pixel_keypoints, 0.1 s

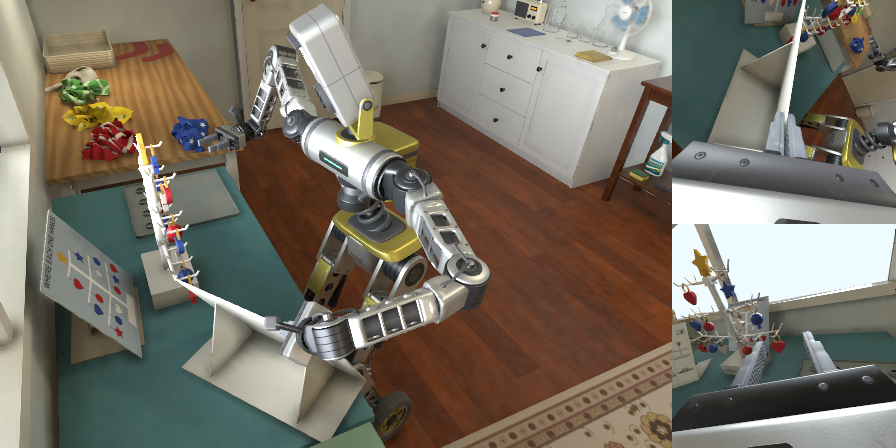R -434 -264 1676, -70 40 -59, -71 -43 56, 52. L -101 215 1018, -46 11 88, 43 -84 33, 3. Base. Camera 1026, 2 -82 -58

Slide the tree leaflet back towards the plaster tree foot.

R400366500 L467664497453645502445663501 B500500500
